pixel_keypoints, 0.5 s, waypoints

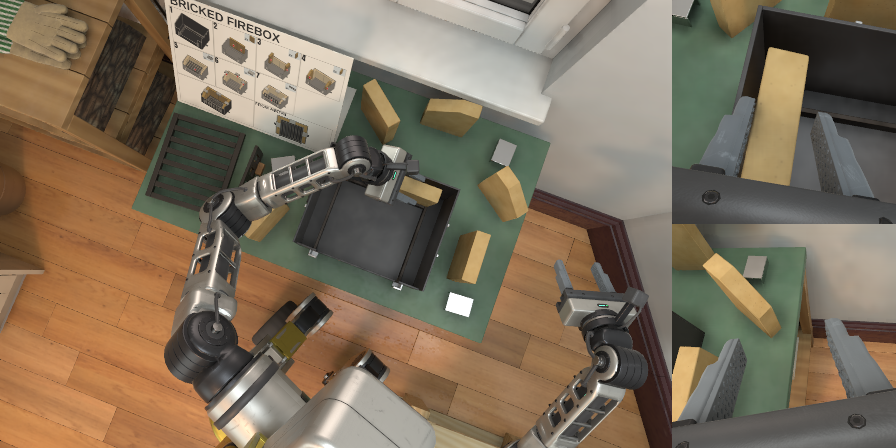R 463 86 902, 7 -67 74, 100 8 -2, 60. L 172 -76 1034, 67 25 70, -36 93 1, 43. Base. Camera 1184, -1 -10 -100

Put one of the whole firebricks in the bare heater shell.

R761642500 L544417474574463476583426476 B500500500
